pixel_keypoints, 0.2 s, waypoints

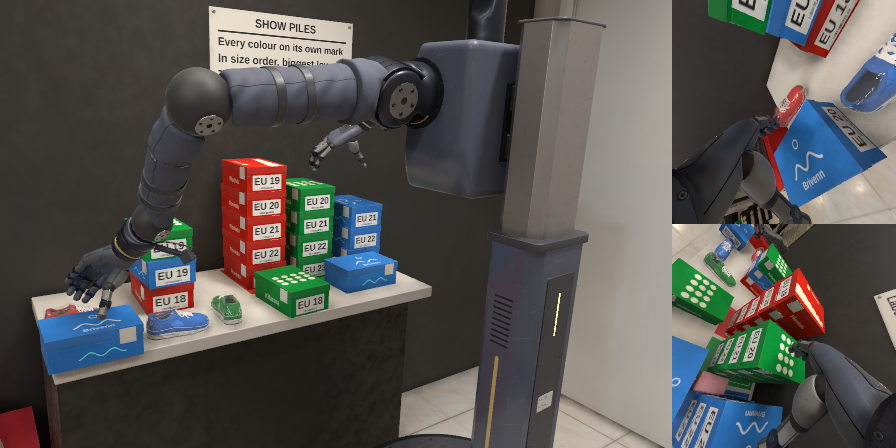R 9 -155 1517, -8 82 56, -97 7 -24, 96, tips 15 -25 115, 21 118 116, 4 119 117, -12 120 113, -28 115 94. L -471 162 1036, -42 88 -21, 61 11 -79, 96, tips 15 25 115, 21 -119 116, 4 -119 117, -13 -120 114, -28 -115 94. Base. Camera 508, 4 -97 -23

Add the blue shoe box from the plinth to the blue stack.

R523362497538422489500421500t499500500i500500499m500501500r500499500l500501499 L287541500i500500500m500500500r500500500l500499499 B500500500
